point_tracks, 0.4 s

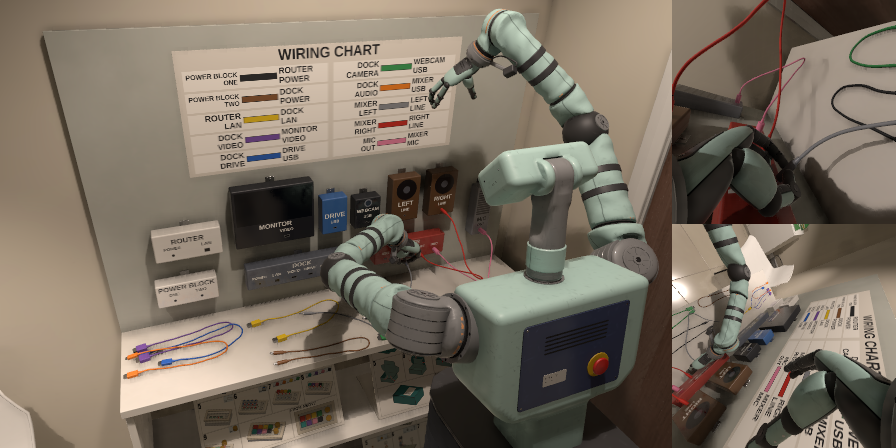R 290 -306 1218, 12 50 86, -98 19 2, 81, tips 13 -10 103, 18 89 104, 3 90 105. L 215 119 1527, -13 65 75, -94 16 -30, 0, tips 15 -30 90, 16 -46 91, 6 -38 53. Base. Camera 921, 1 -88 -48
0: (457.5, 61.1, 1.115)
1: (472.9, 94.9, 1.217)
2: (432.6, 102.9, 1.219)
3: (0.013, -0.010, 0.103)
4: (0.018, 0.089, 0.104)
5: (0.003, 0.090, 0.105)
10: (414.2, 237.2, 1.437)
11: (401.6, 262.2, 1.524)
12: (407.4, 261.0, 1.530)
13: (0.015, -0.030, 0.090)
14: (0.016, -0.046, 0.091)
15: (0.006, -0.038, 0.053)
base: (0.000, 0.000, 0.000)

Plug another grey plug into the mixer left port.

0: (457.4, 61.1, 1.115)
1: (472.8, 94.9, 1.217)
2: (432.5, 103.0, 1.219)
10: (414.2, 237.1, 1.437)
11: (401.6, 262.1, 1.524)
12: (407.4, 260.9, 1.530)
13: (0.016, -0.040, 0.085)
14: (0.019, -0.035, 0.083)
